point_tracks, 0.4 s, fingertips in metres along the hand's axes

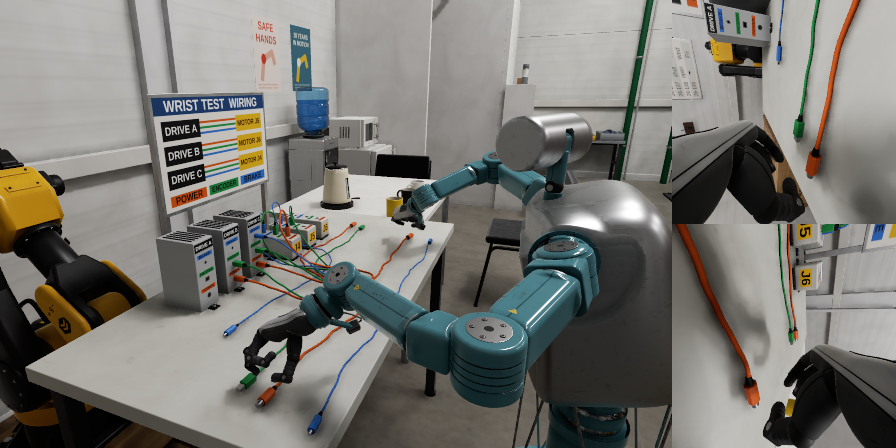R 270 6 1579, 39 49 78, -85 -15 51, 15, tips 17 26 106, 17 68 108, 6 43 74. L -129 274 745, -31 87 -38, 89 13 -44, 15, tips 17 -26 106, 17 -68 107, 6 -43 74. Base. Camera 530, -2 -95 -30
0: (399.1, 207.8, 1.485)
1: (412.2, 225.4, 1.570)
2: (403.4, 224.0, 1.588)
3 thumb: (0.017, 0.026, 0.106)
4 index: (0.017, 0.068, 0.108)
5 middle: (0.006, 0.043, 0.074)
10: (286.0, 314.6, 0.791)
11: (269.5, 382.8, 0.737)
12: (253.4, 377.0, 0.753)
13 thumb: (0.017, -0.026, 0.106)
14 index: (0.017, -0.068, 0.107)
15 middle: (0.006, -0.043, 0.074)
base: (0.000, 0.000, 0.000)

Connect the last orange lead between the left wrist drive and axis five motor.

0: (398.5, 208.0, 1.486)
1: (411.7, 225.6, 1.571)
2: (402.9, 224.2, 1.589)
10: (285.2, 314.8, 0.792)
11: (268.9, 382.9, 0.738)
12: (252.7, 377.2, 0.754)
14 index: (0.016, -0.068, 0.107)
base: (0.003, 0.000, 0.000)
